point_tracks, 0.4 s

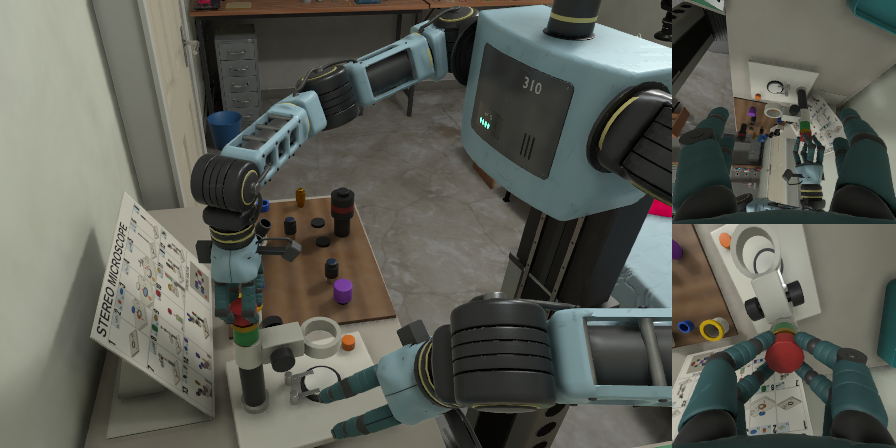R -140 126 764, -1 81 59, -2 59 -81, 18, tips 19 -16 130, 19 18 130, -19 19 130, -19 -17 130. L 58 178 546, -26 39 88, -89 27 -38, 112, tips 19 66 131, 19 -66 131, -19 -66 131, -19 66 131. Base. Camera 811, 1 -81 -59
0: (233.9, 244.3, 0.693)
1: (244.6, 297.3, 0.779)
2: (240.4, 315.5, 0.748)
3: (0.019, -0.016, 0.130)
4: (0.019, 0.018, 0.130)
5: (-0.019, 0.019, 0.130)
6: (-0.019, -0.017, 0.130)
10: (436.5, 373.2, 0.440)
11: (334.3, 411.8, 0.521)
12: (437.3, 364.6, 0.571)
13: (0.019, 0.066, 0.131)
14: (0.019, -0.066, 0.131)
15: (-0.019, -0.066, 0.131)
16: (-0.019, 0.066, 0.131)
base: (0.000, 0.000, 0.000)

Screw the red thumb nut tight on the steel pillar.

0: (234.0, 243.6, 0.692)
1: (242.3, 295.1, 0.781)
2: (243.1, 316.6, 0.744)
3: (0.019, -0.021, 0.131)
4: (0.019, 0.023, 0.130)
5: (-0.019, 0.023, 0.130)
6: (-0.019, -0.022, 0.131)
10: (436.9, 373.1, 0.440)
11: (334.6, 411.7, 0.521)
12: (437.6, 364.6, 0.571)
